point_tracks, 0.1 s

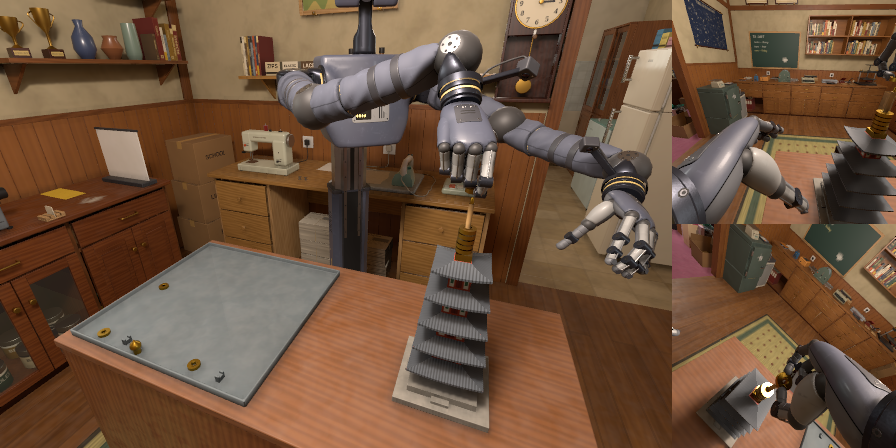R 209 -44 510, 8 91 41, -13 42 -90, 11, tips 18 28 106, 18 64 108, 6 45 63, -10 42 56, -22 42 51. L 423 47 562, -66 74 11, -1 -16 99, 96, tips 15 12 123, 21 -106 124, 4 -106 125, -13 -107 122, -28 -104 102. Base. Camera 580, -1 -91 -42
0: (478.9, 112.1, 0.461)
1: (469.2, 190.7, 0.524)
2: (474.1, 197.6, 0.496)
3: (0.018, 0.028, 0.106)
4: (0.018, 0.064, 0.108)
5: (0.006, 0.045, 0.063)
6: (-0.010, 0.042, 0.056)
7: (-0.022, 0.042, 0.051)
10: (640.1, 197.2, 0.549)
11: (562.4, 243.3, 0.620)
12: (614.5, 259.9, 0.505)
13: (0.015, 0.012, 0.123)
14: (0.021, -0.106, 0.124)
15: (0.004, -0.106, 0.125)
16: (-0.013, -0.107, 0.122)
17: (-0.028, -0.104, 0.102)
base: (0.000, 0.000, 0.000)

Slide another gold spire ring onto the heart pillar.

0: (478.7, 114.6, 0.462)
1: (469.9, 193.9, 0.520)
2: (473.0, 198.4, 0.502)
3: (0.018, 0.030, 0.104)
4: (0.019, 0.059, 0.106)
5: (0.006, 0.045, 0.062)
7: (-0.021, 0.041, 0.051)
10: (640.0, 197.1, 0.549)
11: (562.3, 243.2, 0.620)
12: (614.4, 259.7, 0.505)
